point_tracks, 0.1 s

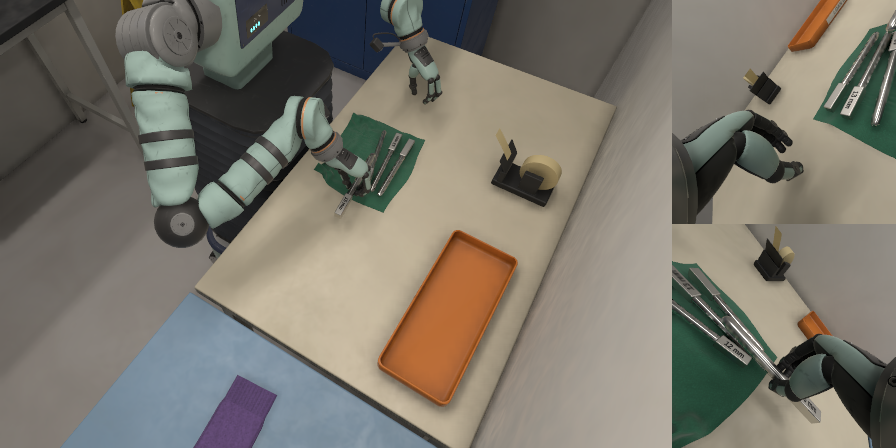R 37 -79 1022, 1 52 85, 92 34 -22, 8, tips 13 30 104, 17 51 105, 3 51 106. L 202 -306 1146, 1 53 85, -71 -60 38, 24, tips 13 -21 105, 18 -57 105, 4 -58 105. Base. Camera 883, -1 -52 -85
0: (354.1, 148.6, 0.920)
1: (346.5, 183.5, 1.025)
2: (358.8, 187.8, 1.019)
3: (0.013, 0.030, 0.104)
4: (0.017, 0.051, 0.105)
5: (0.003, 0.051, 0.106)
10: (427.9, 52.2, 1.044)
11: (412.8, 89.4, 1.154)
12: (427.2, 98.6, 1.137)
13: (0.013, -0.021, 0.105)
14: (0.018, -0.057, 0.105)
15: (0.004, -0.058, 0.105)
base: (0.000, 0.000, 0.000)

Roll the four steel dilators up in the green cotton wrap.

0: (345.8, 163.8, 0.902)
1: (340.6, 198.5, 1.006)
2: (349.5, 201.5, 1.002)
3: (0.015, 0.045, 0.098)
4: (0.017, 0.041, 0.102)
5: (0.003, 0.045, 0.103)
10: (427.9, 52.1, 1.043)
11: (412.8, 89.3, 1.154)
12: (427.3, 98.6, 1.137)
